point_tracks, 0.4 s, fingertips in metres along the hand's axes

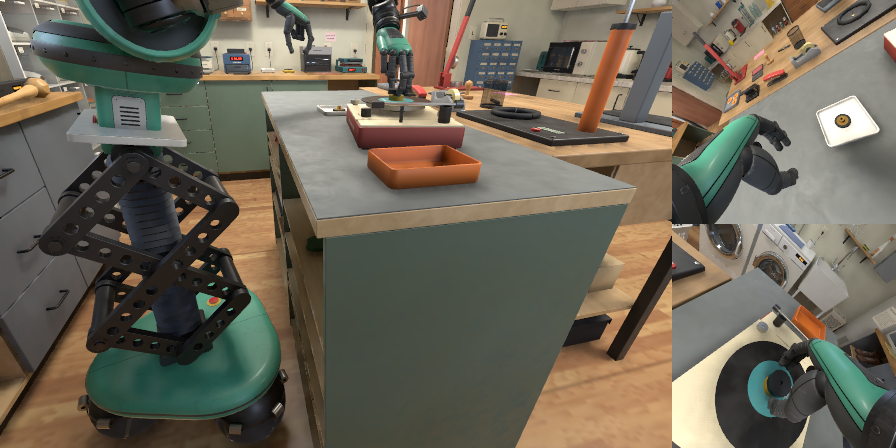R 153 -339 834, -1 88 47, 24 46 -86, 51, tips 15 14 124, 24 79 125, 6 80 125, -10 40 66, -21 39 60. L -123 -579 1107, -2 88 47, -88 21 -42, 35, tips 15 -22 124, 24 -72 125, 6 -72 125, -10 -40 66, -21 -39 60. Base. Camera 1057, 1 -88 -47
0: (401.3, 32.1, 0.778)
1: (390.8, 85.9, 0.865)
2: (402.0, 89.1, 0.804)
3 thumb: (0.015, 0.014, 0.124)
4 index: (0.024, 0.079, 0.125)
5 middle: (0.006, 0.080, 0.125)
6 ring: (-0.010, 0.040, 0.066)
7 little: (-0.021, 0.039, 0.060)
10: (296.6, 5.3, 1.051)
11: (290.1, 48.2, 1.095)
12: (305.5, 48.4, 1.119)
13 thumb: (0.015, -0.022, 0.124)
14 index: (0.024, -0.072, 0.125)
15 middle: (0.006, -0.072, 0.125)
16 ring: (-0.010, -0.040, 0.066)
17 little: (-0.021, -0.039, 0.060)
base: (0.000, 0.000, 0.000)

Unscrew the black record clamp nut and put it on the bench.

0: (401.3, 32.8, 0.779)
1: (391.1, 86.5, 0.864)
2: (401.7, 89.6, 0.806)
3 thumb: (0.015, 0.017, 0.124)
4 index: (0.024, 0.076, 0.125)
5 middle: (0.006, 0.077, 0.125)
6 ring: (-0.010, 0.040, 0.067)
10: (296.5, 5.2, 1.051)
11: (290.1, 48.2, 1.095)
12: (305.5, 48.4, 1.119)
14 index: (0.024, -0.071, 0.125)
16 ring: (-0.010, -0.040, 0.067)
